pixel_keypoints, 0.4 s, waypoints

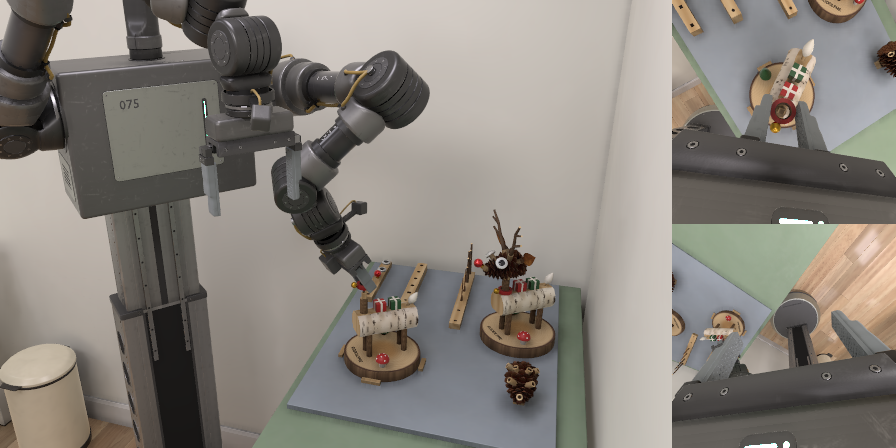R -114 -37 900, 2 92 38, -86 21 -47, 110. L 58 117 1294, 47 68 57, 50 33 -80, 30. Base. Camera 1662, -2 -92 -38

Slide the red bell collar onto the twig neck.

R411335498457448498373474498 L494539499532595503520582499 B500500500
